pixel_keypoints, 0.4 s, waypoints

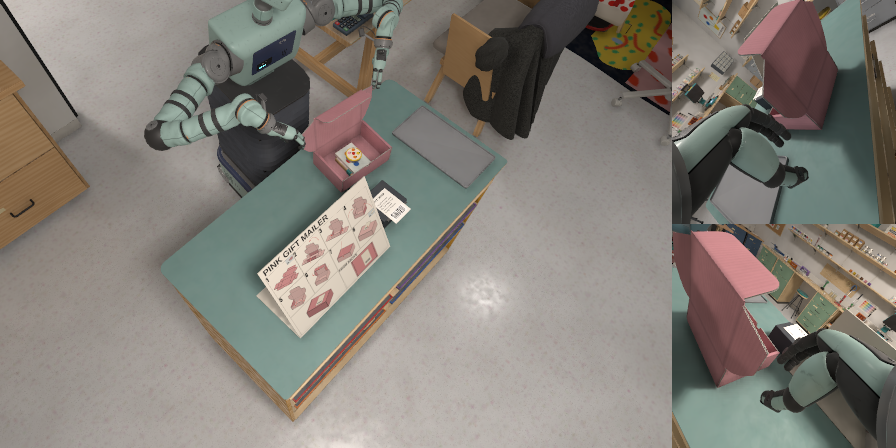R -135 -261 1512, 17 30 94, 92 29 -26, 39, tips 12 14 104, 18 65 105, 3 65 105. L 139 -515 1705, -10 57 82, -1 -82 57, 39, tips 13 -13 105, 18 -65 106, 3 -65 105. Base. Camera 2239, 5 -46 -89

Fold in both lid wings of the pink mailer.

R448347502451372501464377503t499500500i500500500m500499500 L551230489538269485548284484t500500500i500500500m500500500 B500500500
